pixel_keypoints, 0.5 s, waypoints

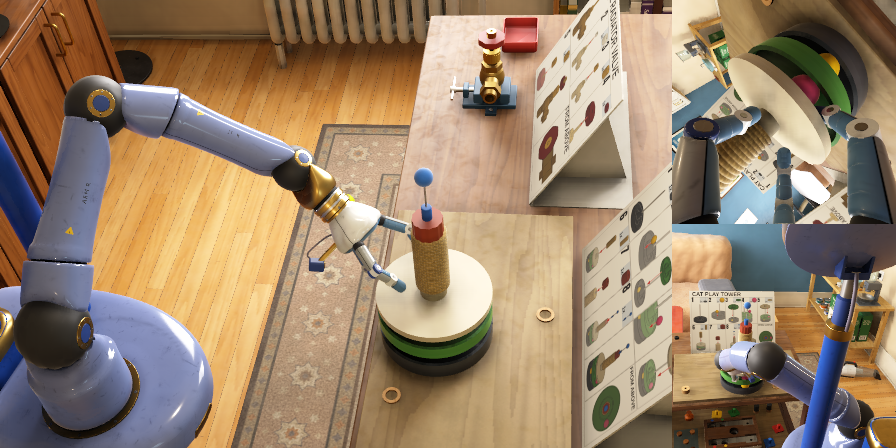R 111 83 1550, 72 69 8, 28 -39 88, 60, tips 0 -38 147, 33 19 147, -33 19 146. Base. Camera 1311, -13 -69 -71

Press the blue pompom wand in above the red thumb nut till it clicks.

R507513491562596494565563499t500500500i500500500m500500500 B500500500
